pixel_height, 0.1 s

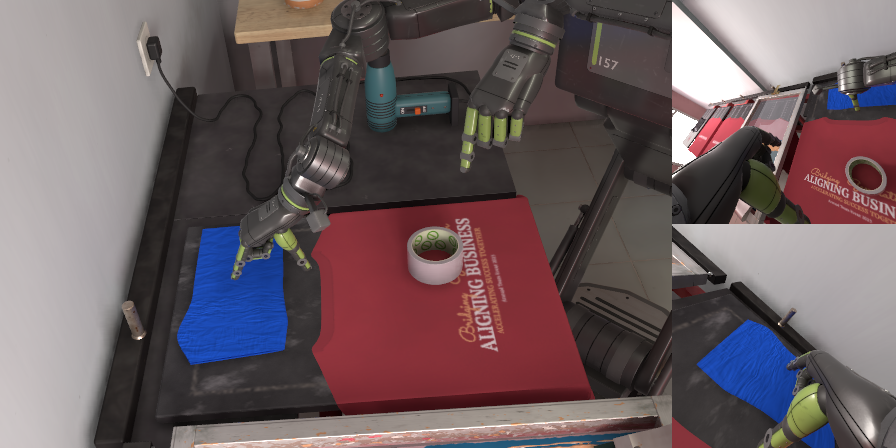R -184 893 899, -2 100 0, -99 -2 -11, 72, tips 15 -12 123, 16 105 124, 6 44 74, -10 40 66, -21 39 59. L 161 643 866, 0 100 0, 69 0 73, 72, tips 15 12 123, 16 -105 124, 6 -44 75, -10 -40 67, -21 -39 59. Camera 946, -6 66 74, 100 8 0

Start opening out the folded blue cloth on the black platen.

R267270053500500502501t500500500i500500500m500500501r500500499l499500501 L490143303500500500499t500500500i500500500m500500500r500500499l499500501
